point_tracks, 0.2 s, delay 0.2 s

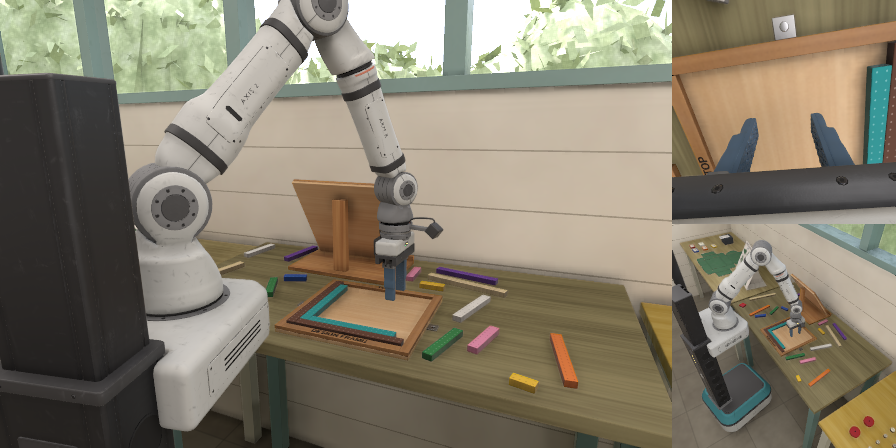R 130 143 971, 3 97 24, -48 22 -85, 51. Base. Camera 440, -2 -97 -24
0: (394.6, 235.5, 0.942)
1: (400.4, 283.2, 1.001)
2: (388.4, 294.4, 0.941)
base: (0.000, 0.000, 0.000)

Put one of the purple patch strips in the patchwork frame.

0: (423.3, 226.2, 1.005)
1: (428.2, 271.5, 1.063)
2: (417.5, 281.4, 1.004)
